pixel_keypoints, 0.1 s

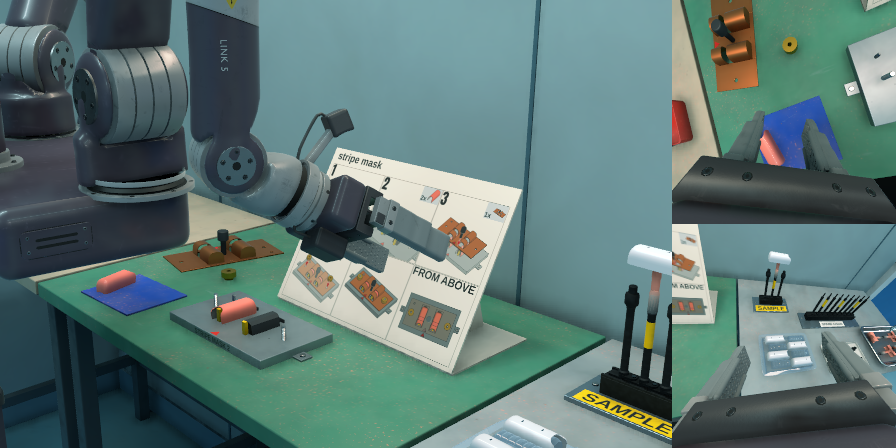R 74 29 906, 79 41 45, 55 -16 -82, 94. L -345 23 1565, 27 74 62, 25 56 -79, 50. Base. Camera 595, 0 -96 -29

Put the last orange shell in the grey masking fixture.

R478469500536549500601528500 L266448507301533510286510506 B500500500
